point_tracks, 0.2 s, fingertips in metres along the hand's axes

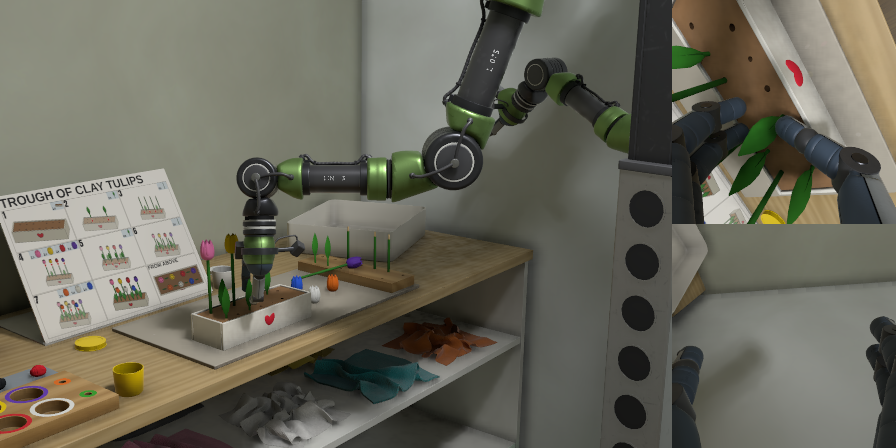R 352 -289 2215, -60 -7 80, -8 -99 -14, 126, tips 0 -75 146, 12 74 147, -12 74 147. L -154 138 1665, -13 78 62, 17 63 -76, 22, tips 0 2 143, 12 -37 146, -12 -35 148. Base. Camera 611, 0 -97 -23
0: (512.2, 105.8, 2.120)
1: (477.5, 136.8, 2.226)
2: (474.2, 78.2, 2.205)
3 thumb: (0.000, -0.075, 0.146)
4 index: (0.012, 0.074, 0.147)
5 middle: (-0.012, 0.074, 0.147)
10: (257.8, 247.8, 1.591)
11: (254.2, 304.0, 1.649)
12: (251.9, 288.7, 1.681)
13 thumb: (0.000, 0.002, 0.143)
14 index: (0.012, -0.037, 0.146)
15 middle: (-0.012, -0.035, 0.148)
base: (0.000, 0.000, 0.000)

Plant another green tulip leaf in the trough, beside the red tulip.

0: (512.3, 105.8, 2.120)
1: (477.6, 136.9, 2.226)
2: (474.3, 78.2, 2.205)
10: (257.8, 247.7, 1.591)
11: (254.1, 303.0, 1.651)
12: (252.1, 289.5, 1.679)
13 thumb: (0.000, 0.000, 0.141)
14 index: (0.012, -0.038, 0.147)
15 middle: (-0.012, -0.031, 0.147)
